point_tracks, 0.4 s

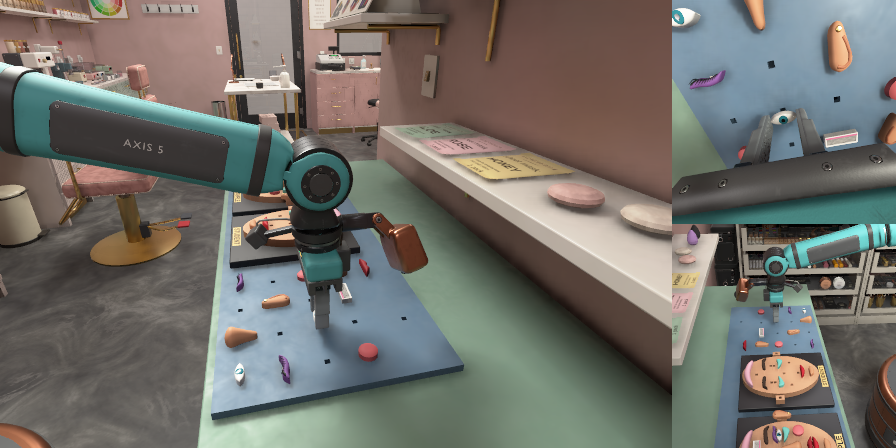R -26 136 582, 0 90 43, -23 -42 88, 31. Camera 418, -1 -90 -43
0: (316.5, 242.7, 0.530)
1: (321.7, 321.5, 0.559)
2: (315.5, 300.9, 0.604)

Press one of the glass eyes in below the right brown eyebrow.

0: (310.0, 189.7, 0.570)
1: (313.5, 261.2, 0.612)
2: (311.2, 254.7, 0.631)
